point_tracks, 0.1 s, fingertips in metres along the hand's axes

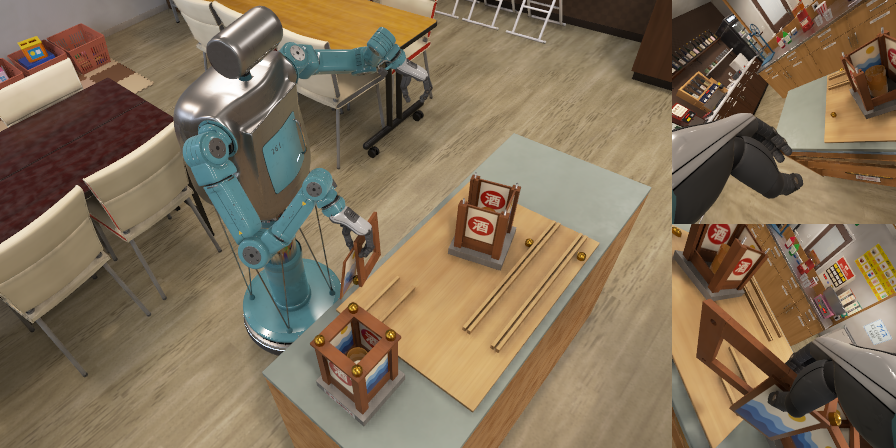R 59 70 1387, 2 80 60, 91 24 -35, 14, tips 16 33 124, 21 61 125, 4 62 124. L 260 -412 1663, 10 68 72, -99 5 9, 30, tips 15 -25 125, 21 -69 126, 4 -69 126. Base. Camera 2101, -10 -68 -73
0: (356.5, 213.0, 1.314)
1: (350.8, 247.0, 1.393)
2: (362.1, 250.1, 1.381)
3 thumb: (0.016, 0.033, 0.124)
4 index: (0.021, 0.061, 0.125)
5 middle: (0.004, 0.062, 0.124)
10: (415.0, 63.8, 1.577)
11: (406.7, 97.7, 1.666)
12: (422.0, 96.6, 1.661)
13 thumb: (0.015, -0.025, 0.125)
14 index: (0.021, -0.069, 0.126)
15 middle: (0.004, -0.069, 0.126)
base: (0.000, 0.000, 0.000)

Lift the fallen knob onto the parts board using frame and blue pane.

0: (356.7, 213.1, 1.314)
1: (353.1, 247.6, 1.390)
2: (360.1, 249.6, 1.383)
3 thumb: (0.018, 0.056, 0.115)
4 index: (0.020, 0.044, 0.118)
5 middle: (0.005, 0.054, 0.122)
10: (415.2, 63.9, 1.576)
11: (406.9, 97.8, 1.665)
12: (422.2, 96.7, 1.661)
13 thumb: (0.015, -0.024, 0.125)
base: (0.006, 0.006, -0.009)
